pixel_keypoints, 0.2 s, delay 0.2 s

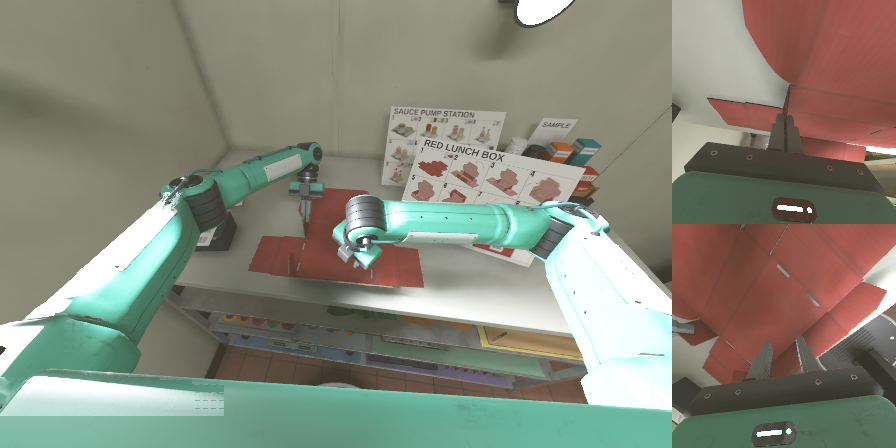R 40 90 596, -7 47 88, 70 65 -29, 36. L -101 -20 757, -6 98 20, 99 8 -7, 2. Base. Head 3 47. Camera 599, 0 -67 -74

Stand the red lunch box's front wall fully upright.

R528538437514545458521576449 L469437467470491490467491489 B500500500
